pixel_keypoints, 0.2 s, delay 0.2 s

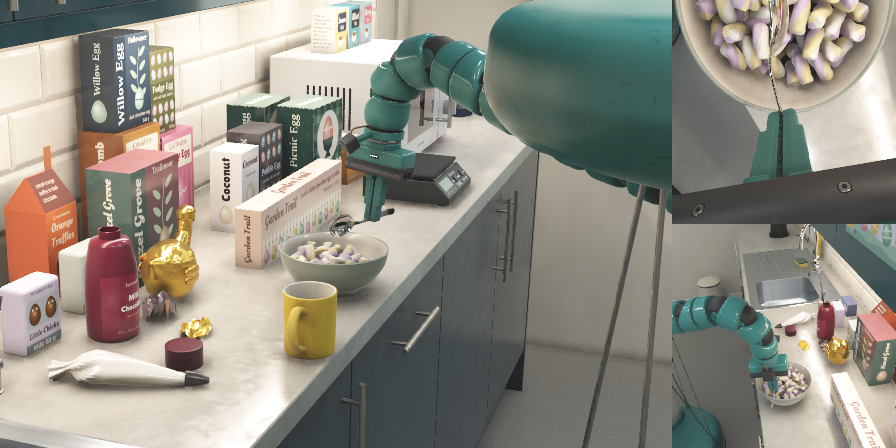R 64 -18 1885, -12 95 28, -85 -25 47, 2. Camera 642, 2 -96 -29

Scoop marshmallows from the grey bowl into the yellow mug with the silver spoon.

R546382499539484500531481499
